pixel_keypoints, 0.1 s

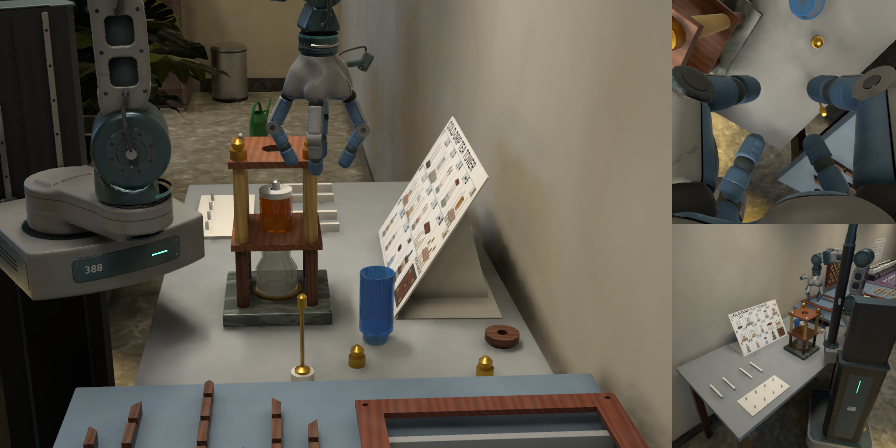R -27 -104 1424, -1 93 36, -6 36 -93, 61, tips 0 -40 157, 40 0 157, 0 40 157, -40 0 157. Base. Camera 1459, 0 -94 -35

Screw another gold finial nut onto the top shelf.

R487336499484438499488464496t500500500i500500500m500501500r500500500 B500500500
